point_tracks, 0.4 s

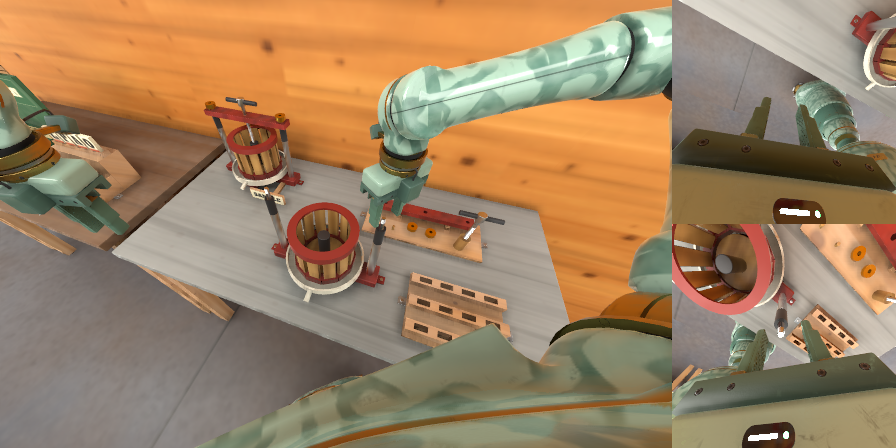R 100 -19 449, 0 62 78, 85 -41 33, 47. L -391 2 381, 0 63 78, 100 8 -6, 36. Base. Camera 1392, 0 -63 -78
0: (398.2, 163.8, 0.355)
1: (371.4, 220.4, 0.438)
2: (397.5, 207.1, 0.460)
10: (30.0, 165.6, 0.287)
11: (120.4, 225.3, 0.379)
12: (89.6, 222.8, 0.382)
base: (0.000, 0.000, 0.000)

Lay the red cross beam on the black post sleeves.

0: (426.1, 141.1, 0.392)
1: (398.1, 200.2, 0.470)
2: (418.3, 183.2, 0.503)
10: (30.8, 165.4, 0.288)
11: (120.8, 225.2, 0.379)
12: (90.0, 222.6, 0.383)
